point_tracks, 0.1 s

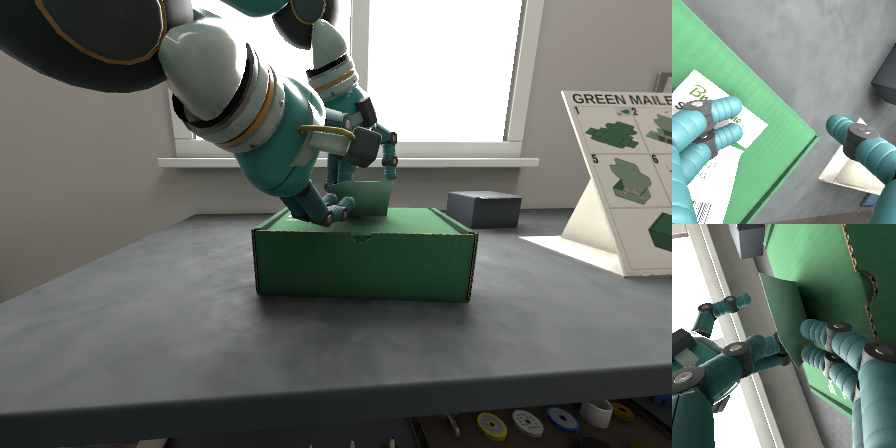R 7 -48 305, 43 17 89, -28 96 -5, 26, tips 0 -22 145, 12 21 147, -12 21 147. L 60 -53 406, 40 74 54, 64 -65 42, 64, tips 0 41 140, 12 -39 142, -12 -40 142. Base. Camera 152, 0 -97 -23
0: (275.4, 131.3, 0.199)
1: (346.5, 162.4, 0.306)
2: (335.2, 200.2, 0.304)
3: (0.000, -0.022, 0.145)
4: (0.012, 0.021, 0.147)
5: (-0.012, 0.021, 0.147)
10: (344.7, 112.6, 0.342)
11: (389.3, 173.0, 0.424)
12: (358.0, 205.3, 0.389)
13: (0.000, 0.041, 0.140)
14: (0.012, -0.039, 0.142)
15: (-0.012, -0.040, 0.142)
base: (0.000, 0.000, 0.000)

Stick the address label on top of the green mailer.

0: (277.3, 131.4, 0.200)
1: (347.4, 162.2, 0.307)
2: (336.0, 200.3, 0.305)
3: (0.000, -0.021, 0.145)
4: (0.012, 0.020, 0.146)
10: (343.9, 118.4, 0.344)
11: (389.7, 176.0, 0.428)
12: (355.8, 211.5, 0.389)
14: (0.012, -0.049, 0.142)
15: (-0.012, -0.044, 0.142)
